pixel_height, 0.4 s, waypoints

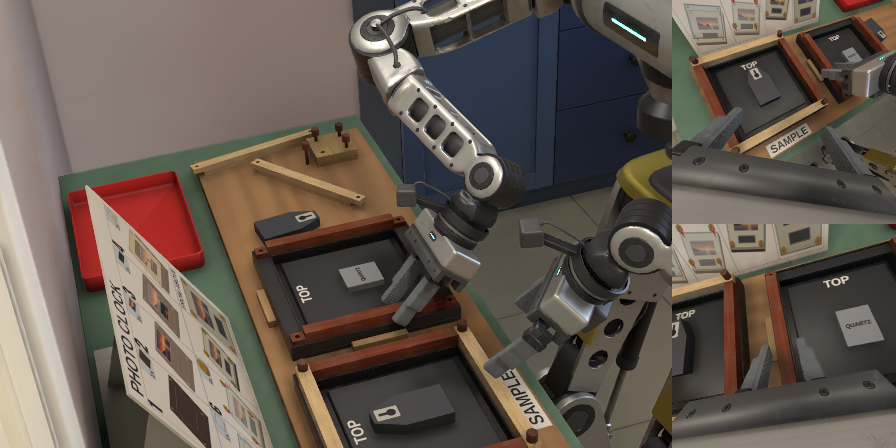R 12 899 1161, -63 76 -18, -28 0 96, 35. L 137 812 986, -59 77 26, 41 0 91, 110. Base. Camera 955, -4 55 83, 100 8 0

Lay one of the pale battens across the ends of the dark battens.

R396300064500500501501 L512332143500500500500 B501500500
